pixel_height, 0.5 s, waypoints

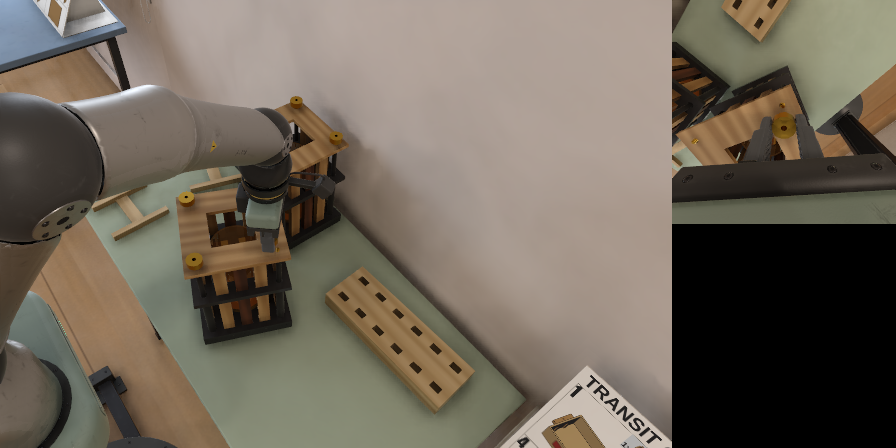R -67 690 517, 0 100 0, -6 0 -100, 26. Base. Camera 985, 5 78 62, 100 -6 0

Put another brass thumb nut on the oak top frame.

R276240283500500500490 B500500500
